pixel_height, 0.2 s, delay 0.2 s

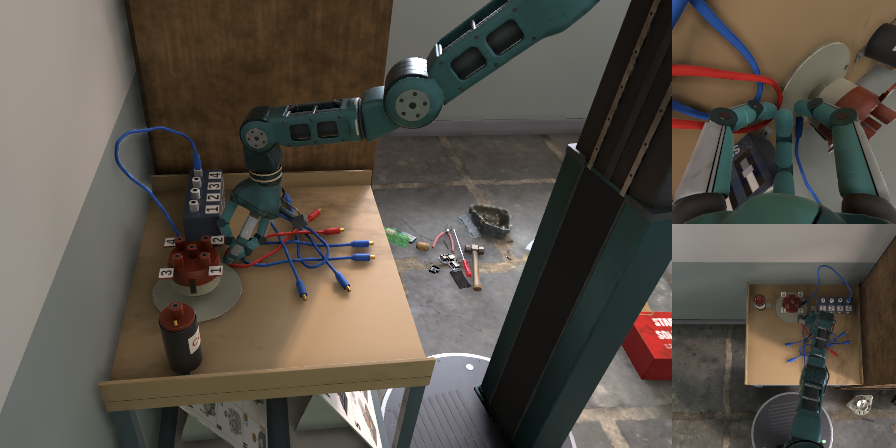R -164 673 763, -46 78 -43, -63 -62 -46, 20, tips 0 -19 149, 20 11 153, 12 -7 130. Base. Camera 705, 3 62 79, 100 -5 0

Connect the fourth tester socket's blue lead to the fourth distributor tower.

R228251031500500500504t500495503i501500500m500500500 B500500500
